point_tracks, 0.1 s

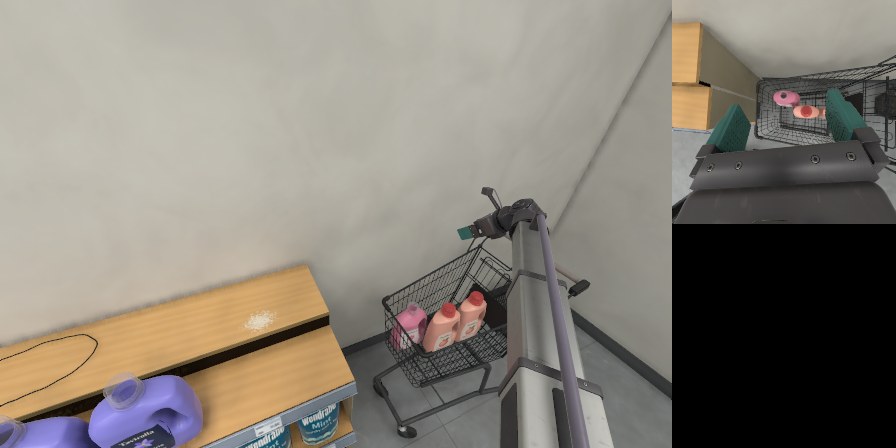R 459 16 953, -39 25 89, 83 -32 46, 94. Base. Camera 1802, 0 -82 -57
0: (504.6, 218.3, 0.847)
1: (461.0, 233.3, 0.927)
2: (481.7, 222.3, 0.979)
base: (0.000, 0.000, 0.000)

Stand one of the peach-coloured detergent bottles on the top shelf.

0: (504.9, 217.5, 0.850)
1: (461.4, 232.6, 0.930)
2: (482.1, 221.7, 0.983)
